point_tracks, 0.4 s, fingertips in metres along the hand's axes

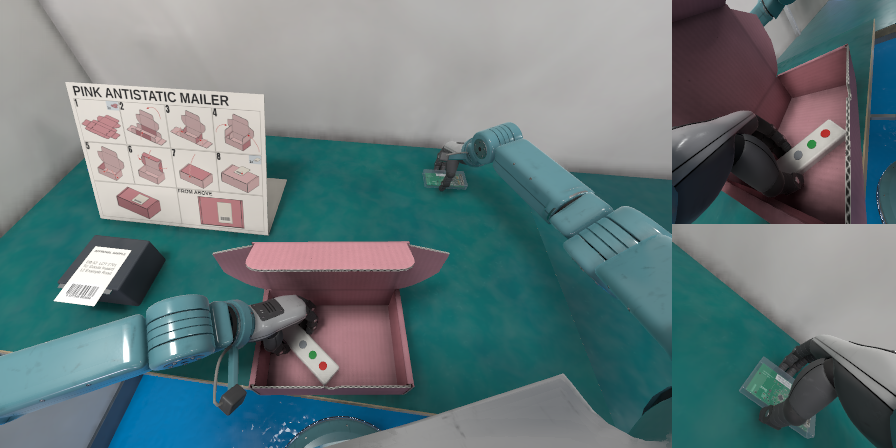R 285 -130 780, -12 58 80, 9 -80 59, 56, tips 15 8 124, 21 79 126, 4 79 126. L -70 200 510, 13 66 74, -72 57 -39, 35, tips 15 -21 124, 21 -71 126, 4 -71 126. Base. Head -14 52. Camera 547, 0 -62 -78
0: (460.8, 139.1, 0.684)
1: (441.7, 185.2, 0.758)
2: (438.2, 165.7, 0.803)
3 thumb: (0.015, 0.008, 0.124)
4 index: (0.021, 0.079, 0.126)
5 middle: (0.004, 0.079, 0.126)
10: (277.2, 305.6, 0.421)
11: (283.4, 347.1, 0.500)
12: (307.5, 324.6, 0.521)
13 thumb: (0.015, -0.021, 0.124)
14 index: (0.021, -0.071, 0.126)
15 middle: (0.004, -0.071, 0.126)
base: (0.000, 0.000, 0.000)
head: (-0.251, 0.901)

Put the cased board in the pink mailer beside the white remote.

0: (460.8, 139.5, 0.684)
1: (441.3, 183.2, 0.764)
2: (438.6, 167.9, 0.799)
3 thumb: (0.016, 0.023, 0.123)
4 index: (0.021, 0.072, 0.125)
5 middle: (0.004, 0.075, 0.125)
10: (277.3, 305.6, 0.421)
11: (281.3, 349.0, 0.498)
12: (309.5, 322.7, 0.523)
13 thumb: (0.015, -0.015, 0.124)
14 index: (0.021, -0.077, 0.125)
15 middle: (0.004, -0.078, 0.126)
